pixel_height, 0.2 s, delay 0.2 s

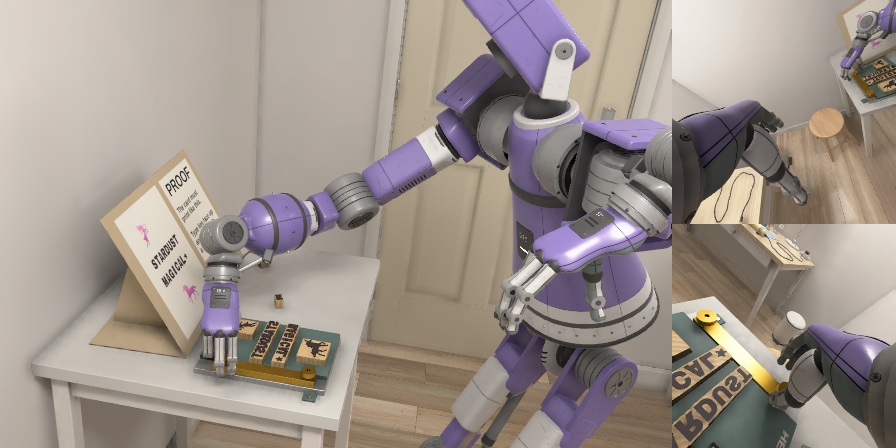R -138 706 969, 1 100 0, 7 0 -100, 44, tips 15 13 125, 24 72 125, 6 72 125, -10 40 66. L 281 384 659, 0 100 0, 99 0 15, 96, tips 15 12 123, 21 -106 124, 4 -106 125, -13 -107 122. Base. Camera 747, 3 40 91, 100 -8 0

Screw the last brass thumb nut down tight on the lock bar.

R219366040500500501485t500515499i500500500m500500500r500500500 L550312363i500500500m500500500 B500500500
